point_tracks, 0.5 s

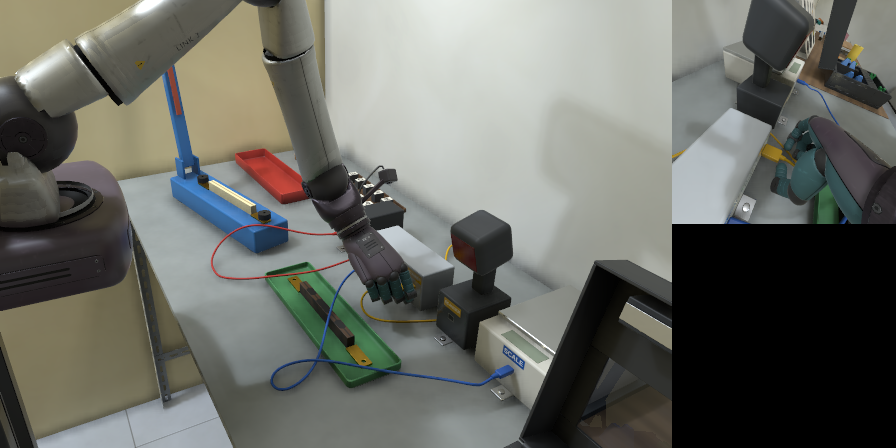R 107 124 964, 29 77 57, 47 40 -79, 11, tips 18 28 107, 18 65 108, 6 44 74, -10 40 65, -22 39 59. Base. Camera 583, 0 -89 -46
0: (380.2, 242.7, 0.896)
1: (392.0, 290.4, 0.976)
2: (402.0, 299.4, 0.952)
3: (0.018, 0.028, 0.107)
4: (0.018, 0.065, 0.108)
5: (0.006, 0.044, 0.074)
6: (-0.010, 0.040, 0.065)
7: (-0.022, 0.039, 0.059)
base: (0.000, 0.000, 0.000)

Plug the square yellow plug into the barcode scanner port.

0: (379.1, 220.8, 0.880)
1: (391.0, 271.3, 0.960)
2: (400.9, 279.5, 0.937)
3: (0.018, 0.030, 0.107)
5: (0.006, 0.043, 0.074)
6: (-0.010, 0.040, 0.066)
7: (-0.022, 0.040, 0.059)
